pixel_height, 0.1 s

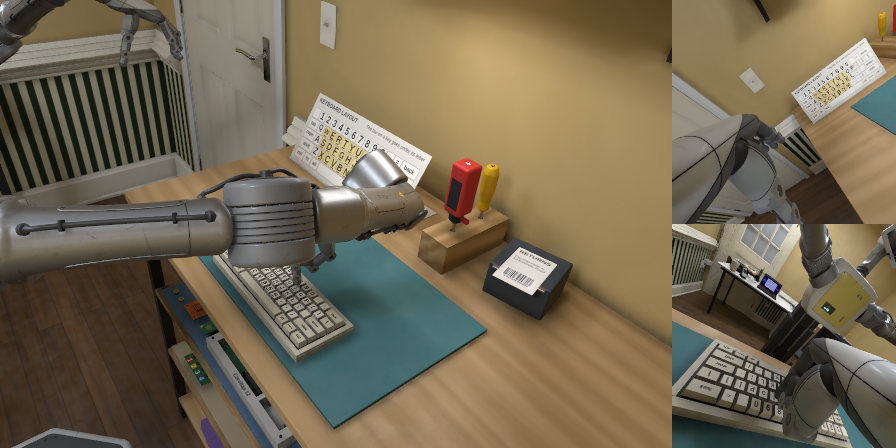R -41 618 693, -19 98 -7, -91 -21 -35, 0, tips 22 47 87, 19 51 134, 6 47 81, -11 44 72. L -398 381 1150, 0 100 0, -80 0 -60, 104, tips 9 10 133, 25 -112 135, 7 -113 135, -11 -113 131. Base. Camera 675, 3 58 81, 100 -5 0

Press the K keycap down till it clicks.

R296277058t500501500i500501501m500499500r500500500 L150057294500500500500 B500500500
